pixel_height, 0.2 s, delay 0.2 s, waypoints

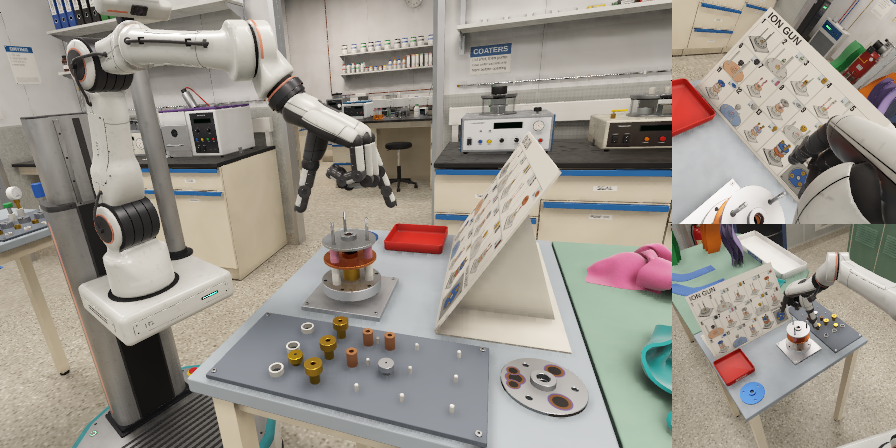R 3 188 666, 0 100 -1, 100 0 -8, 99, tips 21 -15 175, 22 148 176, 8 63 114, -15 56 104, -30 52 106. Base. Camera 373, -2 33 94, 100 7 0

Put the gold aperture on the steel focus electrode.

R345200184500500499494t500506501i500495501m500499491r500501490l500504479 B501500500
